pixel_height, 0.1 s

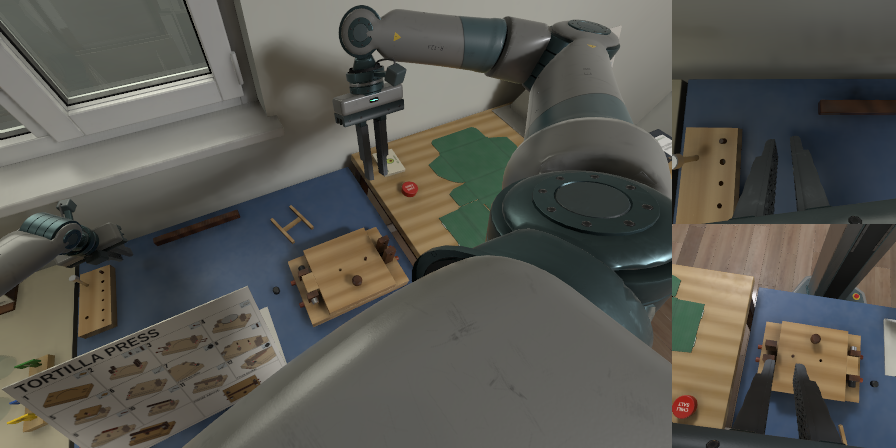R 89 468 438, 18 91 -38, -91 0 -42, 23. L -599 728 365, -17 94 30, 84 -2 54, 16. Base. Head -39 57. Camera 817, 0 84 54, 100 0 0

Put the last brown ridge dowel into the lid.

R375170350 L099262087499491501500 B500500500 E500500
